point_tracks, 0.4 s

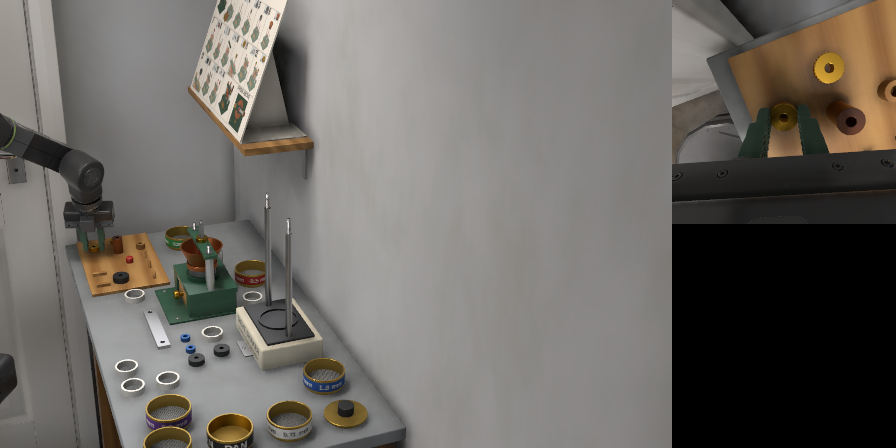R -590 52 2163, -6 77 63, 99 -3 13, 27. Base. Camera 989, 2 -91 -42
0: (87.2, 205.6, 2.087)
1: (83.1, 244.5, 2.160)
2: (102.8, 243.9, 2.166)
base: (0.000, 0.000, 0.000)

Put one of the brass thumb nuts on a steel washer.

0: (93.2, 199.9, 2.027)
1: (90.0, 240.1, 2.101)
2: (107.7, 239.6, 2.106)
